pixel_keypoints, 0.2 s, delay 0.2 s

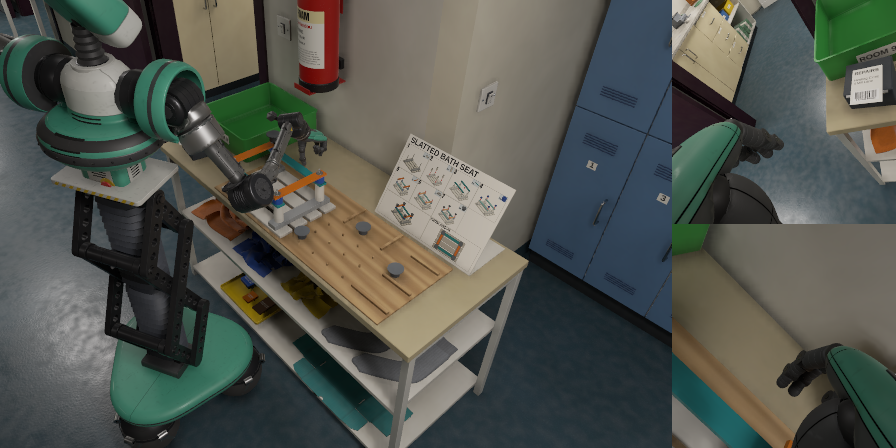R -84 -231 1864, 1 75 66, 61 -53 59, 62, tips 15 8 124, 23 85 125, 7 85 126, -10 40 66, -21 39 60. L -837 -432 1863, -1 77 64, -34 60 -72, 96, tips 15 12 123, 21 -106 124, 4 -106 125, -13 -107 122, -28 -104 102. Base. Camera 1220, 2 -76 -65

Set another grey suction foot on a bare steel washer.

R496374470487430468504410473t500500500i500500500m500500500r500500500l500500500 L247261500245322500268300500 B500500500
